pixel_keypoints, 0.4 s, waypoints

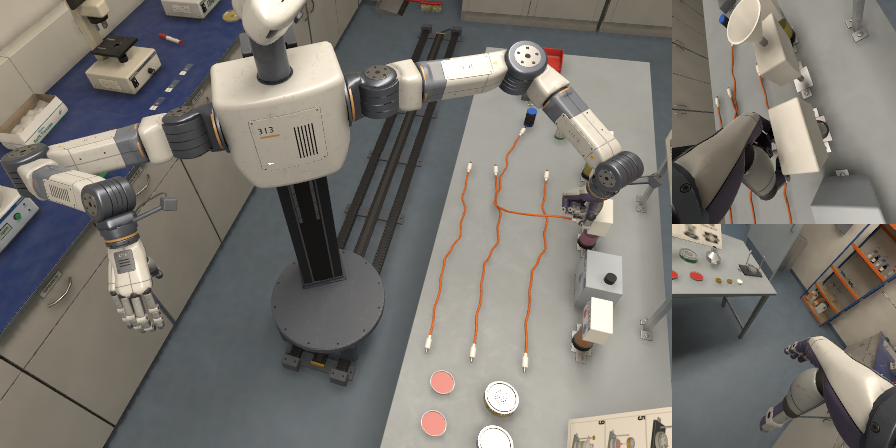R -358 149 963, 10 61 78, 20 76 -62, 96, tips 15 -12 123, 21 106 124, 4 106 125, -13 107 122, -28 104 102. L 623 6 1229, -3 88 48, 0 48 -88, 0, tips 13 -37 104, 18 -58 107, 6 -45 63, -10 -43 56, -22 -42 51. Base. Camera 1928, -10 -61 -78

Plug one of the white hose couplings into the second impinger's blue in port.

R297562499324574499322649499 L760440497748507497744501497t509476484i506526481m500501500r500501500l501500500 B500500500
